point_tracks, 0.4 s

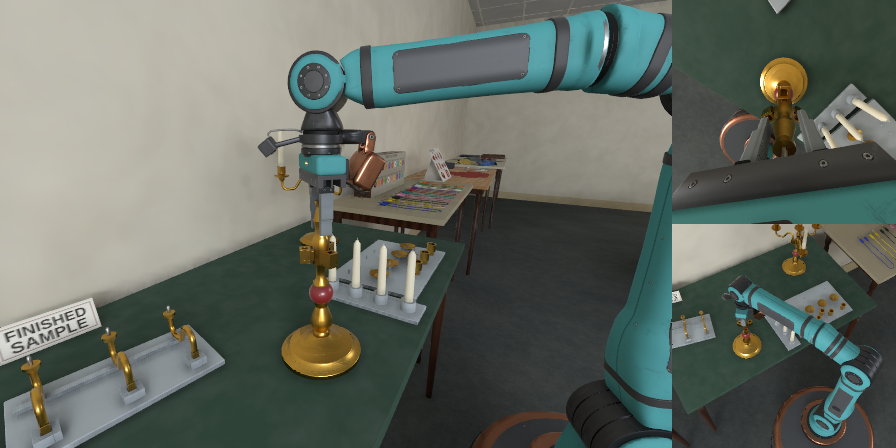R -26 1 536, -1 96 28, -36 -27 90, 37. Base. Camera 411, 1 -96 -28
0: (319.6, 153.5, 0.502)
1: (325.5, 228.3, 0.510)
2: (315.2, 219.5, 0.562)
base: (0.000, 0.000, 0.000)

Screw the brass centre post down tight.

0: (319.8, 153.7, 0.503)
1: (328.4, 228.1, 0.513)
2: (312.4, 220.1, 0.560)
